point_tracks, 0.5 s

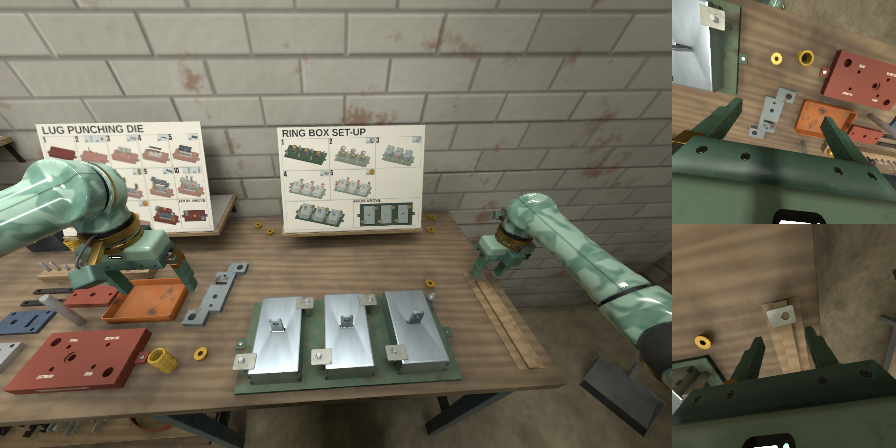R 414 131 628, -1 76 65, 100 -4 5, 57. L -337 116 434, -1 76 65, -100 3 -5, 110. Base. Camera 570, 0 -76 -65
0: (508.3, 239.7, 0.549)
1: (472.9, 271.5, 0.626)
2: (499.9, 270.1, 0.630)
10: (119.4, 238.7, 0.357)
11: (121.3, 285.9, 0.431)
12: (192.7, 282.6, 0.438)
base: (0.000, 0.000, 0.000)

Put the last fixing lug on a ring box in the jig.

0: (496.2, 245.3, 0.587)
1: (464.4, 274.7, 0.664)
2: (489.7, 272.9, 0.668)
10: (119.5, 238.6, 0.357)
11: (121.4, 285.8, 0.431)
12: (192.7, 282.5, 0.438)
